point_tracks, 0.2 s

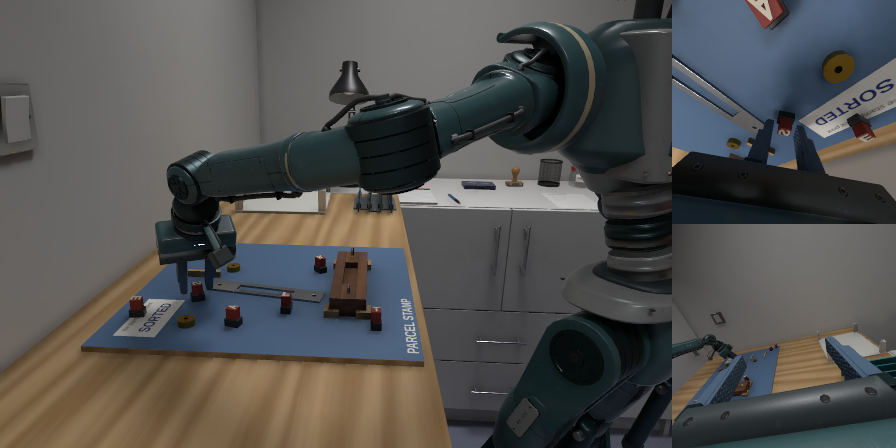R 294 -285 1118, -100 6 1, -1 -25 97, 110. L -226 95 811, -18 76 63, -92 11 -39, 29. Base. Camera 363, 1 -96 -29
0: (520.9, 91.7, 1.117)
1: (475.1, 95.1, 1.055)
2: (459.8, 95.2, 1.181)
10: (195.3, 225.9, 0.736)
11: (179.5, 284.3, 0.802)
12: (210.6, 279.7, 0.821)
base: (0.000, 0.000, 0.000)

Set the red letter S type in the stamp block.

10: (195.3, 225.3, 0.737)
11: (185.3, 282.9, 0.806)
12: (205.0, 280.0, 0.818)
